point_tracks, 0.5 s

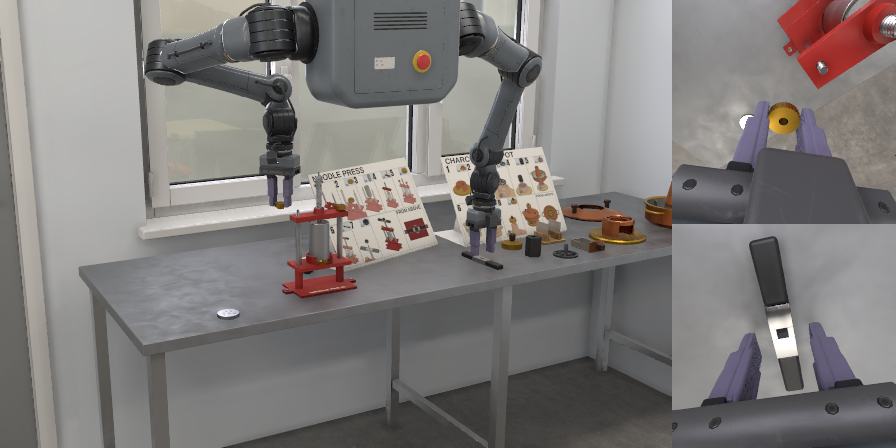R 435 75 2596, 1 97 25, 86 -14 48, 48. L -144 -58 2264, 0 97 26, 94 9 -33, 30. Base. Camera 1529, 0 -97 -25
0: (483.0, 209.1, 2.565)
1: (472.6, 250.1, 2.579)
2: (490.5, 246.7, 2.612)
10: (278.7, 154.7, 2.233)
11: (288.3, 201.2, 2.255)
12: (270.7, 199.7, 2.272)
base: (0.000, 0.000, 0.000)

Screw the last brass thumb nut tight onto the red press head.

10: (295.9, 146.1, 2.271)
11: (303.8, 191.3, 2.300)
12: (289.5, 191.2, 2.302)
